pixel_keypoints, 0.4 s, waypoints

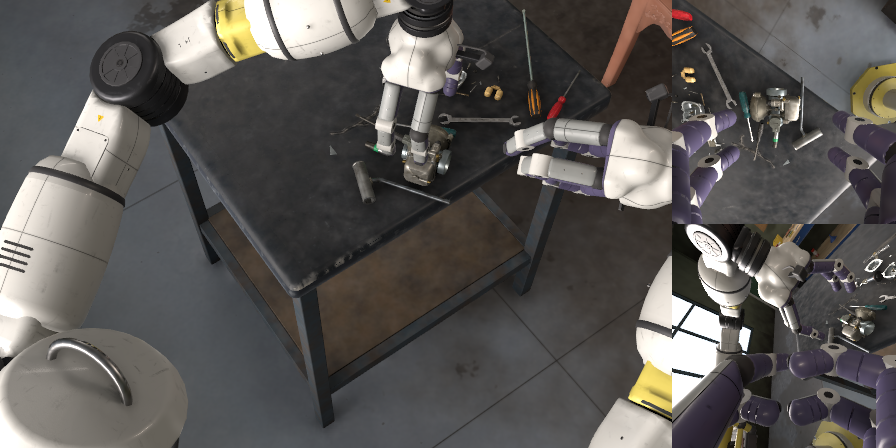R 271 -112 1236, -81 -19 56, 55 10 83, 0, tips 0 0 235, 29 18 173, -29 18 173, -29 -18 173. L 151 -195 1494, 6 51 86, -38 80 -46, 137, tips 30 81 235, 29 -81 235, -29 -81 235, -29 81 235. Camera 1362, -4 -52 -85

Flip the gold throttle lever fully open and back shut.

R759404500t500500499i500500500m500500500r500500500 L585266498568386497598285499t500500500i500500500m500500500r500501500
